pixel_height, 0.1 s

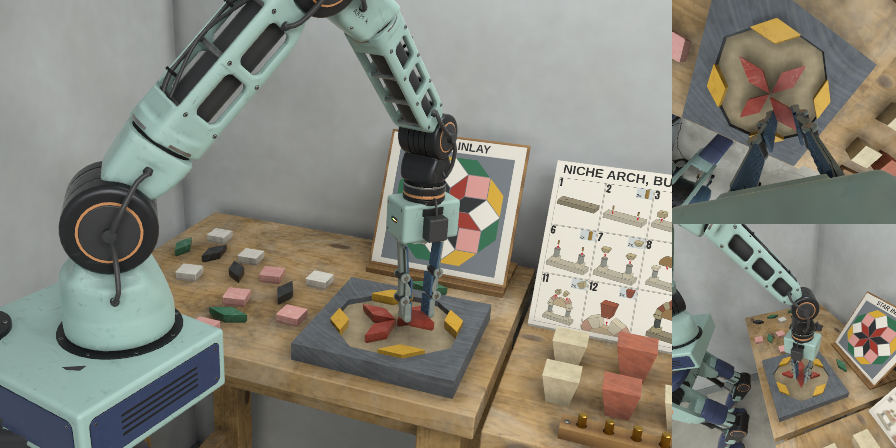R 141 574 1092, 0 100 -1, 92 0 39, 28. Base. Camera 652, 1 37 93, 100 -2 0

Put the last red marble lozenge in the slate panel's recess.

R415307072501500501496 B500500500
